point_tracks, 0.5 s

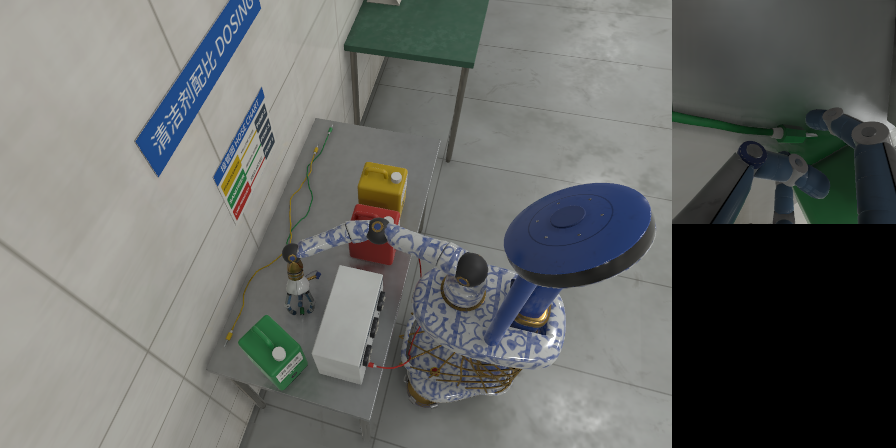R -133 326 1868, 10 88 47, 3 47 -88, 46, tips 0 29 102, 28 16 146, -28 16 147. Base. Camera 2559, -8 -52 -85
0: (296.3, 281.8, 1.812)
1: (301.0, 301.9, 1.897)
2: (300.4, 312.6, 1.839)
3: (0.000, 0.029, 0.102)
4: (0.028, 0.016, 0.146)
5: (-0.028, 0.016, 0.147)
base: (0.000, 0.000, 0.000)

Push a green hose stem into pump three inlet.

0: (296.3, 281.9, 1.812)
1: (300.9, 304.0, 1.887)
2: (300.5, 310.5, 1.851)
3: (0.000, 0.028, 0.103)
4: (0.009, 0.006, 0.147)
5: (-0.009, 0.005, 0.148)
